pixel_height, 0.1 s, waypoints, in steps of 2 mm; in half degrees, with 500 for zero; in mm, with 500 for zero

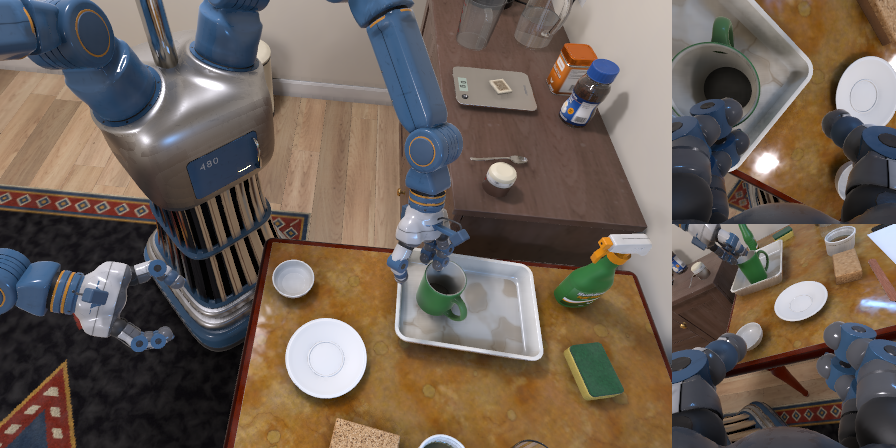R -226 635 288, 93 38 2, -15 41 -90, 58, tips 0 -41 116, 15 39 118, -15 39 118. L 186 675 402, 2 89 -46, -78 -27 -56, 60, tips 0 41 116, 15 -41 118, -15 -41 118. Camera 1568, 5 81 58, 100 -6 0

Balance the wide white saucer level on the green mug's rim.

R187316457512507509474t500512500i500488500m500488500 L400271446499496510475t500489500i500510500m500510500
